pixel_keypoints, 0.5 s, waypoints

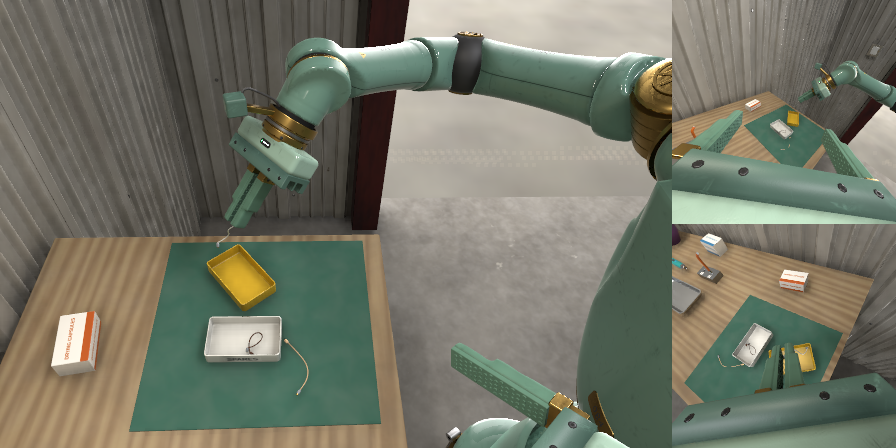R -131 -11 672, -52 82 22, -68 -56 48, 5. L 51 128 336, -66 -34 67, 74 -44 50, 110. Camera 633, 3 -67 -74

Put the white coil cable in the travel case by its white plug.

R430364509390485510382473506 L753915500634699500504872500
